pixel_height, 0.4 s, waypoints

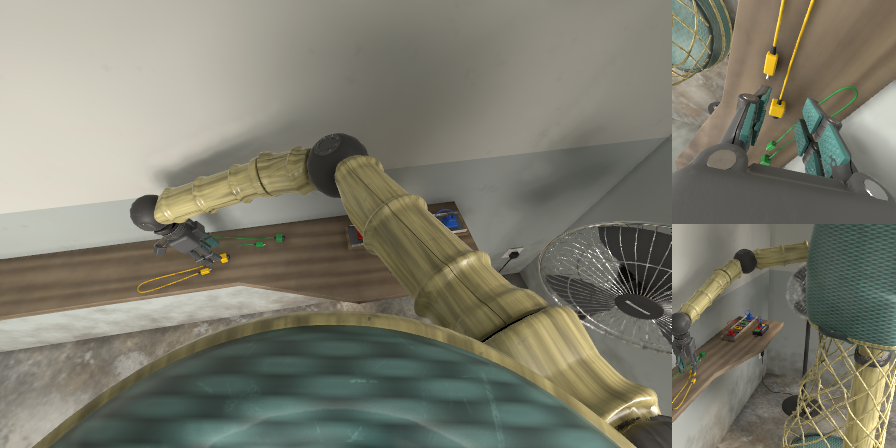R -381 793 462, 25 96 10, -34 -1 94, 43. Head 1 55. Camera 849, 0 81 58, 100 0 0

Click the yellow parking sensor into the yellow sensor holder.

R211253047499501500494 E501500
